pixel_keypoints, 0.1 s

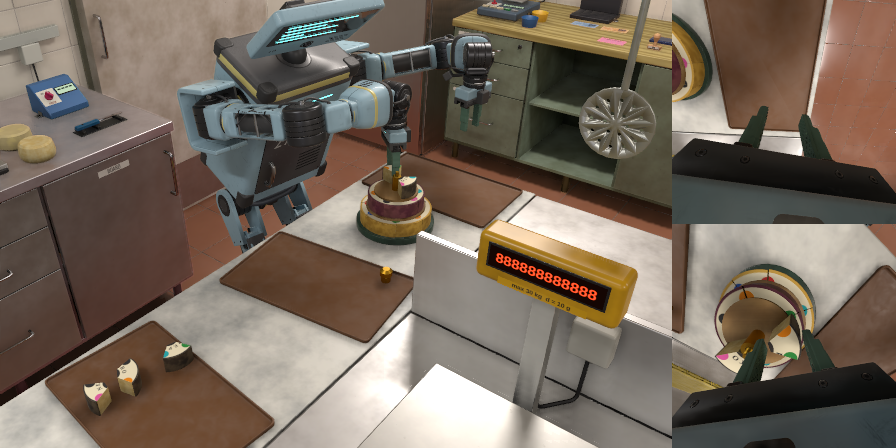R 159 -157 1808, 2 88 47, -14 -46 88, 50. L 395 -295 1915, 1 84 54, 75 -36 55, 44. Base. Camera 1003, -1 -84 -54

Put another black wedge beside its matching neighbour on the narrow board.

R555347509558414497553407500 L636292500 B500500500
